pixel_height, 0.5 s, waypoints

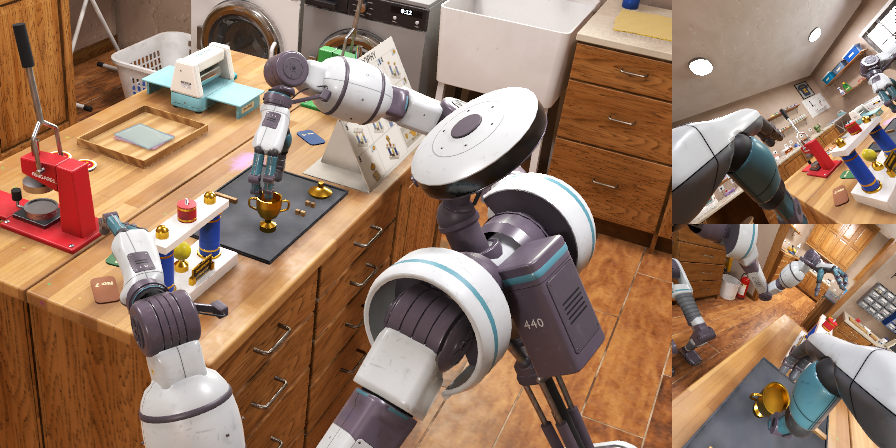R -69 955 1791, -1 100 0, -31 0 -95, 67, tips 21 14 153, 34 101 155, 9 102 154. L -286 859 1272, -38 66 65, 33 75 -57, 119, tips 21 14 152, 30 -130 154, 6 -130 154. Base. Camera 1081, 4 51 86, 100 -8 0

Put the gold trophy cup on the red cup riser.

R268195092501500500501t500500500i500500500 L124267222500500500500i500500500m500500500 B500500500
